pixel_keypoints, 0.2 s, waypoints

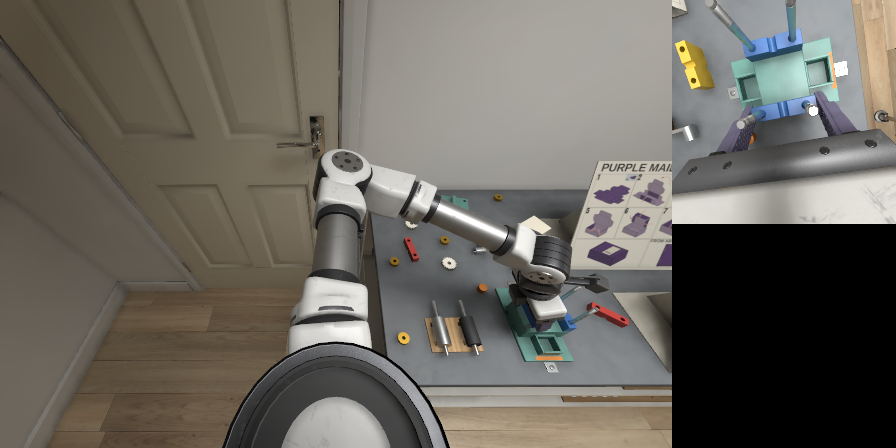R 439 188 603, 42 58 70, 1 77 -64, 75. Base. Head 0 50. Camera 671, 0 -64 -77

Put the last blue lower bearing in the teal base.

R693596530680602520697656533 B500500500
